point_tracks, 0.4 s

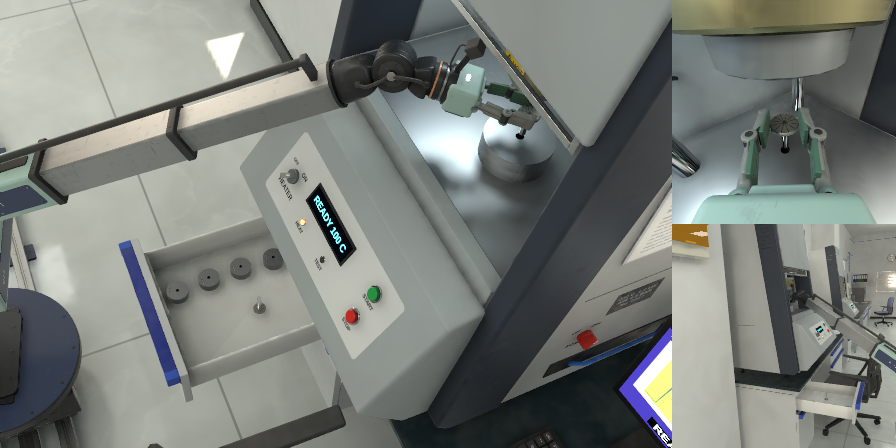R 311 -185 1326, 95 32 0, -26 78 -57, 36. Base. Camera 1712, 6 -58 -81
0: (456.3, 86.1, 1.326)
1: (528.3, 97.6, 1.342)
2: (524.0, 121.5, 1.310)
base: (0.000, 0.000, 0.000)

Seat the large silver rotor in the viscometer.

0: (455.1, 88.3, 1.332)
1: (526.5, 101.9, 1.345)
2: (522.9, 121.5, 1.319)
